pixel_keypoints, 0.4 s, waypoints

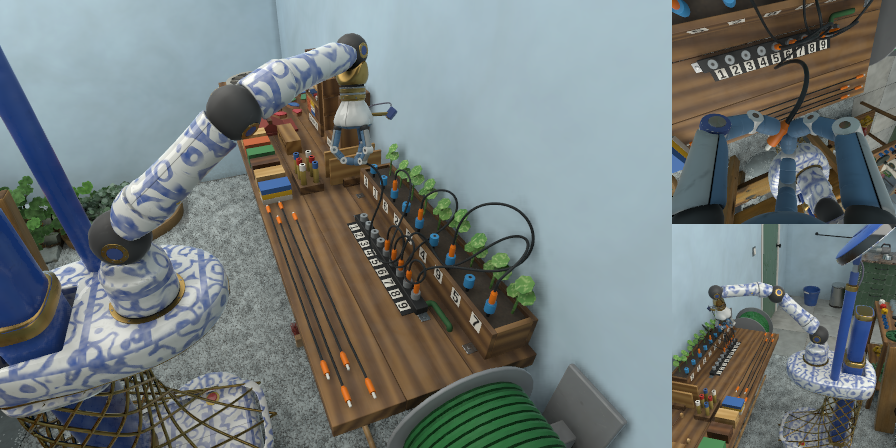R 47 -143 970, 5 94 34, -42 33 -85, 6, tips 0 -13 131, 8 8 132, -4 8 131. Base. Camera 750, -3 -79 -61

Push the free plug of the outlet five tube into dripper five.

R537320425554401404550401384t500523482i473481468m523481468 B500500500
